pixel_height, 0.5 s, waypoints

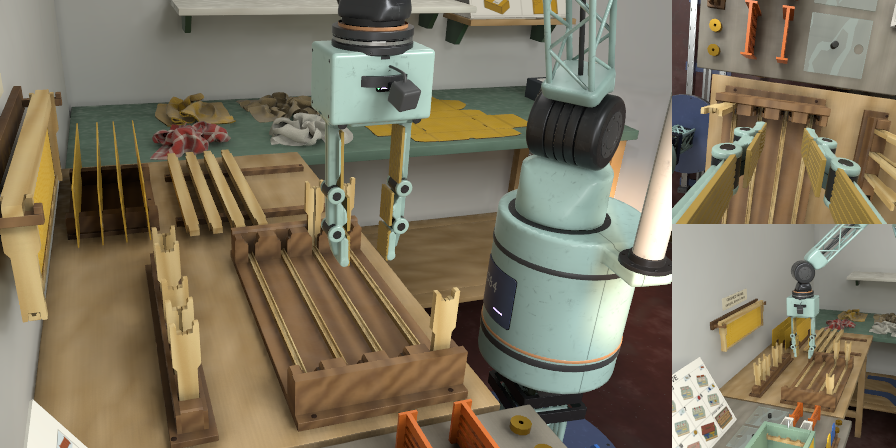R 49 374 752, 2 100 0, -95 2 -31, 47. Base. Camera 621, 2 42 91, 100 -4 0

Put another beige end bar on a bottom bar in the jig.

R208269227500500502500 B500500500
